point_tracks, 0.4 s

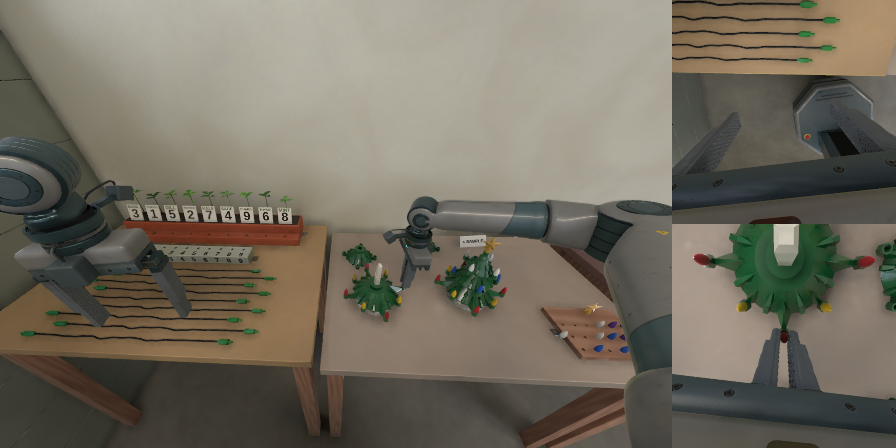R 222 184 717, 0 82 58, -4 -58 81, 12. L -343 157 397, 0 82 58, 99 -7 10, 128. Base. Camera 1372, 0 -82 -58
0: (411.9, 252.9, 0.647)
1: (405.9, 284.5, 0.704)
2: (403.0, 276.7, 0.730)
10: (101.1, 263.2, 0.328)
11: (185.9, 307.0, 0.405)
12: (95.8, 316.2, 0.390)
base: (0.000, 0.000, 0.000)

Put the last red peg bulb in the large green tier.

0: (411.8, 253.0, 0.648)
1: (408.3, 291.6, 0.683)
2: (400.6, 270.7, 0.751)
10: (101.1, 263.2, 0.328)
11: (185.9, 307.1, 0.405)
12: (95.7, 316.2, 0.390)
